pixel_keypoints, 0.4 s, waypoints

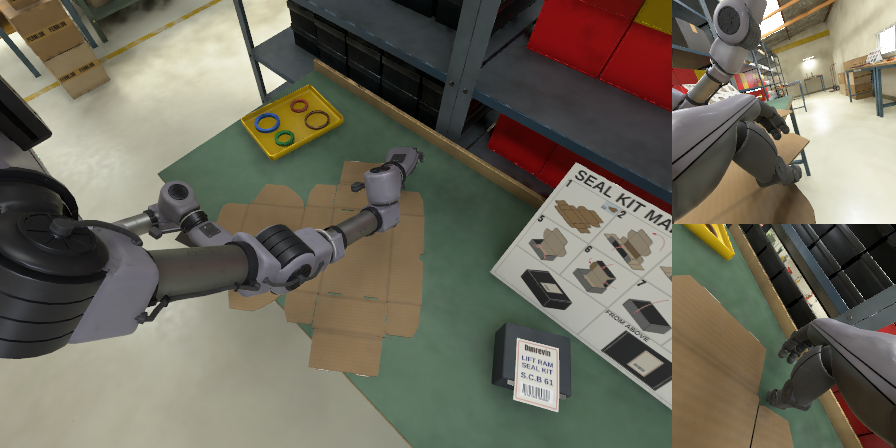R 181 -136 1029, 40 26 88, 15 -96 22, 50, tips 15 14 125, 23 79 126, 5 79 125, -14 80 122, -35 80 109. L -262 130 895, 25 90 35, -75 -5 66, 50, tips 15 -14 124, 23 -79 125, 5 -79 125, -14 -80 122, -35 -80 110. Base. Camera 841, -6 -52 -85

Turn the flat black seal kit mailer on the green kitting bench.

R557405486568453487571412488t500496500i500500500m500500500r500500500 L369503508381566513399572509t500500500i500499501m500500500r500500500l500500500 B500500500
